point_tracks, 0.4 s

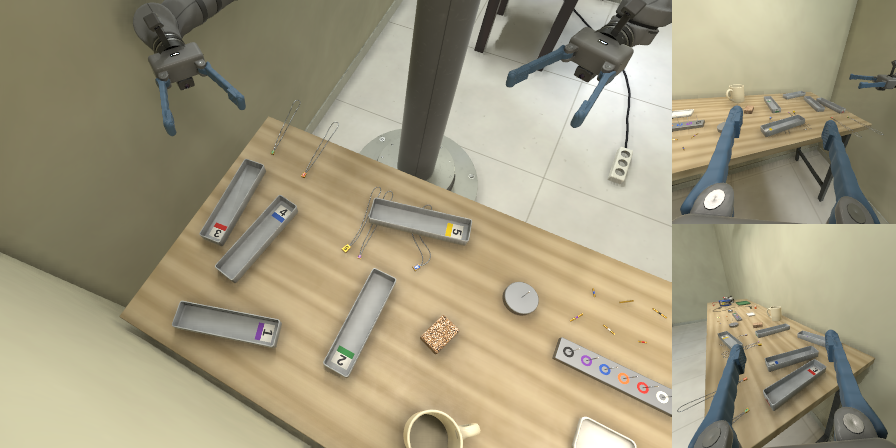R -245 -208 768, 50 80 -33, -86 42 -28, 124. L 369 -225 724, -77 62 -15, -61 -65 46, 124. Camera 772, -7 -42 -90
0: (180.9, 69.7, 0.808)
1: (240.3, 99.7, 0.789)
2: (167.5, 126.4, 0.748)
10: (589.3, 58.5, 0.742)
11: (510.7, 76.5, 0.757)
12: (579.3, 117.8, 0.691)

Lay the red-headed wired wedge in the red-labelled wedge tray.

0: (186.9, 76.4, 0.809)
1: (238.5, 111.0, 0.790)
2: (187.6, 132.2, 0.762)
